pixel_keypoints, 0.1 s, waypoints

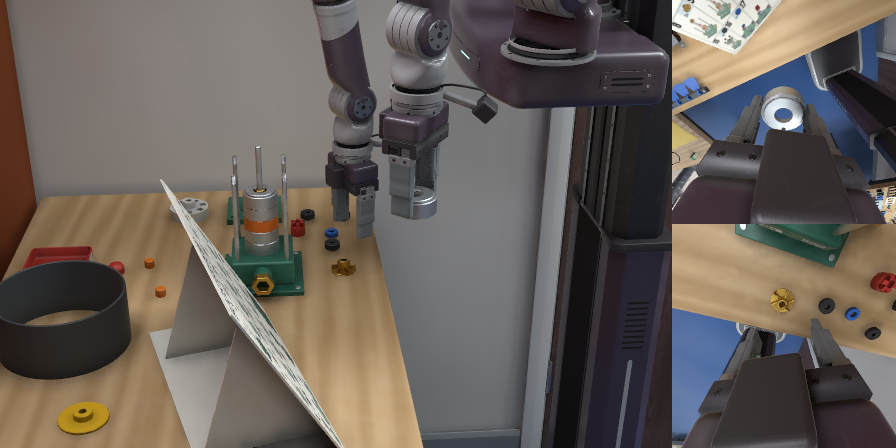R 29 -3 1754, 1 90 44, -50 -37 78, 71. L 102 -35 1300, 1 90 44, 51 -38 77, 59. Base. Camera 855, -1 -90 -44

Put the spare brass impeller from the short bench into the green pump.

R515413503528521503503492503 L580328500589444497565472503 B500500500
